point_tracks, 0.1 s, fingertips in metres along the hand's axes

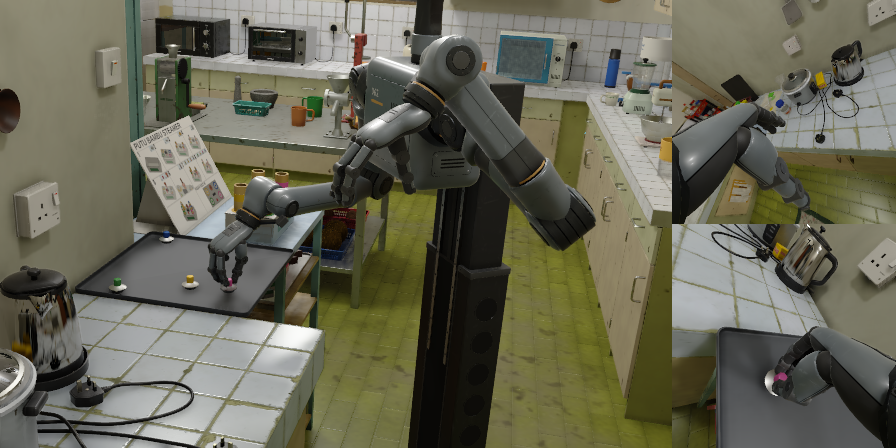R -257 131 1839, -6 94 33, -79 16 -59, 8, tips 17 32 124, 24 57 125, 6 56 125, -13 41 57. L 59 -53 1167, -5 94 33, 92 -8 38, 96, tips 17 13 122, 29 -106 123, 6 -107 125, -18 -107 121. Base. Camera 791, 5 -94 -33
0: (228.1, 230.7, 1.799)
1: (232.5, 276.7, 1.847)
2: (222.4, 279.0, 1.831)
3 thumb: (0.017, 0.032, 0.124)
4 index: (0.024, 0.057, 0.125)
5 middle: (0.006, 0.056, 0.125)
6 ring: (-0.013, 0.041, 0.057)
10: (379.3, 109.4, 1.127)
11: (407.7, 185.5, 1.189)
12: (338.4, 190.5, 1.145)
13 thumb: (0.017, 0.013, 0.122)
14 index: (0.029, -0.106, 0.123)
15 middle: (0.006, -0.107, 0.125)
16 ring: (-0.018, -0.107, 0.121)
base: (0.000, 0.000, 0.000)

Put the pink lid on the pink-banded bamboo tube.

0: (221.2, 217.8, 1.815)
1: (224.4, 264.0, 1.860)
2: (216.9, 265.5, 1.849)
3 thumb: (0.018, 0.048, 0.119)
4 index: (0.023, 0.048, 0.122)
5 middle: (0.006, 0.047, 0.121)
6 ring: (-0.013, 0.042, 0.057)
10: (379.1, 109.3, 1.127)
11: (407.5, 185.3, 1.189)
12: (338.2, 190.3, 1.145)
